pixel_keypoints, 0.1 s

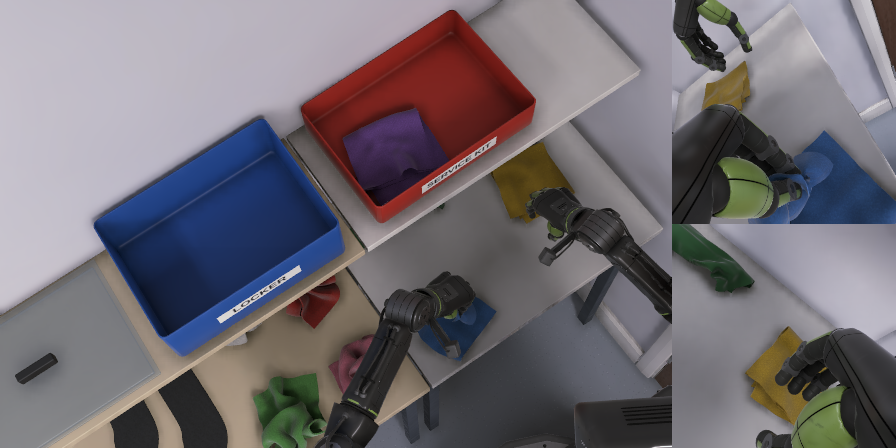R 422 0 1930, 6 31 95, -54 -79 29, 42, tips 15 18 125, 21 76 125, 4 75 125, -12 76 122, -28 77 109. L 236 173 1878, 9 37 92, -78 61 -16, 0, tips 15 -41 125, 21 -54 126, 4 -51 126, -13 -47 121, -28 -49 109. Base. Camera 1932, -10 -37 -92

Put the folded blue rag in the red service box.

R714470500713515501697483500t500500500i500500500m500500500r500500500l500500500 L618600500612632500620623500t504467484i498520491m501511494r500500500l500500500
